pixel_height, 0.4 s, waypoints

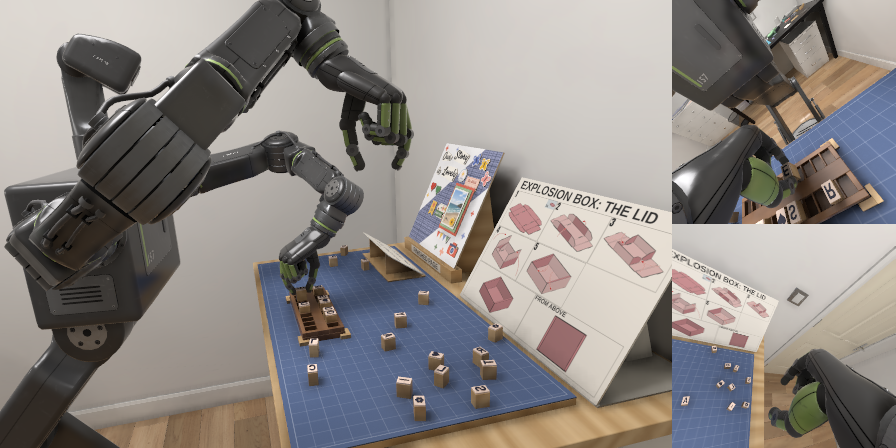R 51 80 621, -1 100 0, 96 1 -27, 21, tips 15 22 124, 16 72 125, 6 44 74, -10 40 66, -22 39 60. L -102 383 931, 0 100 0, 98 0 22, 9, tips 15 -30 124, 15 -63 125, 7 -45 63, -10 -43 56, -22 -42 51. Base. Camera 456, -2 26 97, 100 7 0

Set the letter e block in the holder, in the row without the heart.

R377159376500500500499t500500500i500500500m500500500r500500500l500500500 L300287073500500500491t501492498i501508498m500500500l501501501 B500500500
